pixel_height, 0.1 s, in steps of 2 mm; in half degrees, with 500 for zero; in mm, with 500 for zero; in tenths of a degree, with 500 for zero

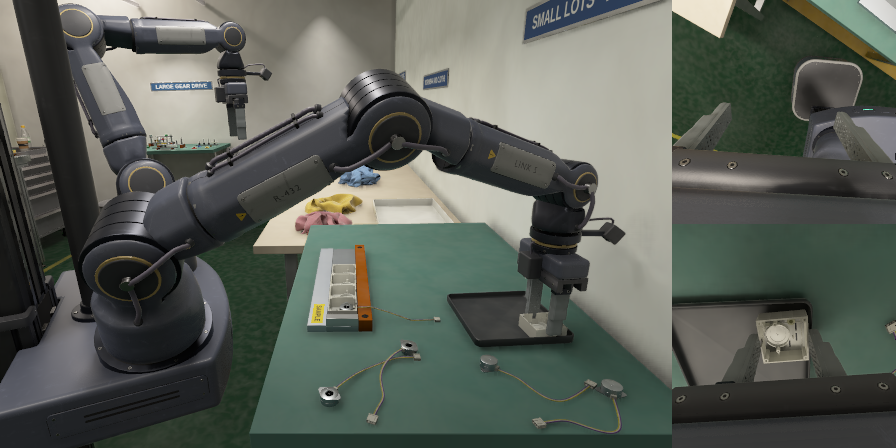R 329 348 583, 0 100 0, 9 0 -100, 50. L -255 76 1059, 0 100 0, 39 0 -92, 110. Base. Camera 1259, -1 29 96, 100 2 0

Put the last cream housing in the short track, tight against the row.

R543312460500500500497 L237132592 B500500500
